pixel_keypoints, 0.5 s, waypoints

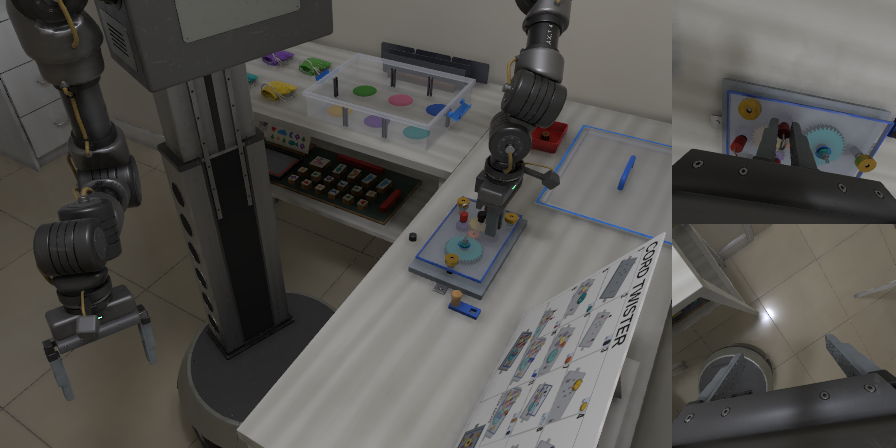R -333 219 841, 8 90 42, -81 30 -50, 110. L 313 5 1130, 4 77 64, -57 54 -61, 17. Base. Camera 789, -4 -77 -64

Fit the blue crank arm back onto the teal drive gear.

R254617500318691500230748501 L665418490652504488661483494 B500500500
